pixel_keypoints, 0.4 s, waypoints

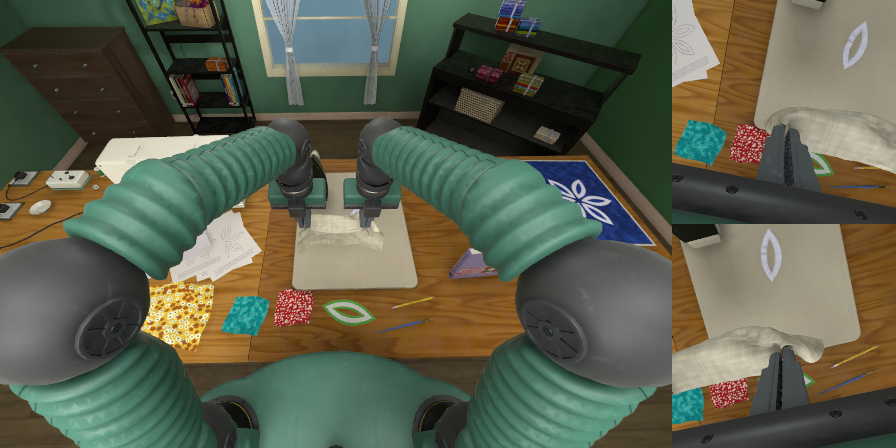R 71 -7 642, 0 45 89, 100 0 0, 2. L -76 -6 643, 0 46 89, 100 0 0, 4. Base. Head 0 55. Camera 1588, 0 -57 -82

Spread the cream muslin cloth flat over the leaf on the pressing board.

R533453500522494500534494500 L461454500471495500464495500 B510442500
